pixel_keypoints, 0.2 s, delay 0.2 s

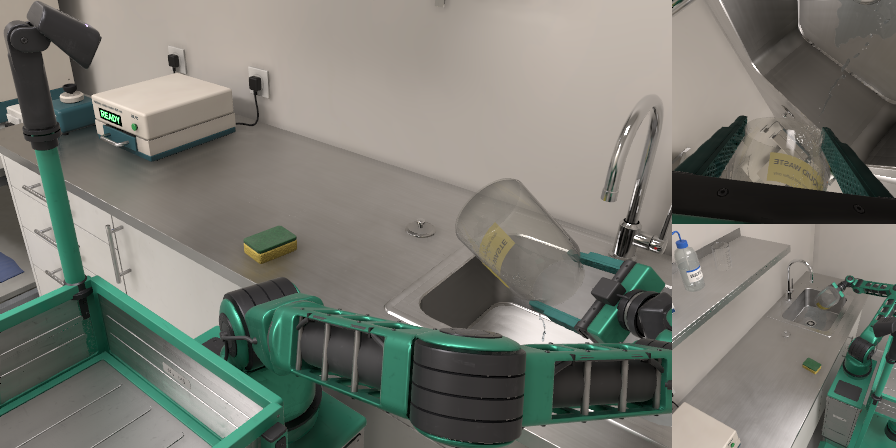R 376 97 1078, -35 -17 92, -63 77 -10, 97. Camera 859, 0 -87 -49

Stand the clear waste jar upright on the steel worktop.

R772617500739551500700621500
